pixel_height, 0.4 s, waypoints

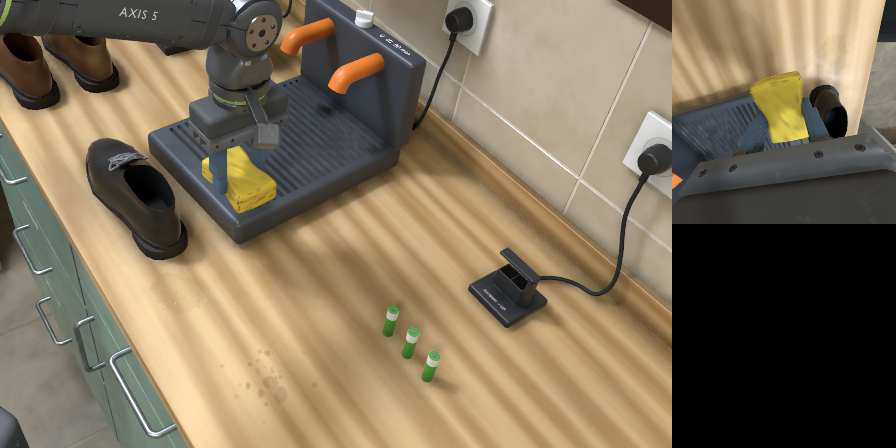R -62 617 684, 0 100 -1, -78 0 -63, 47. Camera 753, 7 71 70, 99 -10 0

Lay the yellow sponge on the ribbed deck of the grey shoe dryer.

R247130126501497500499
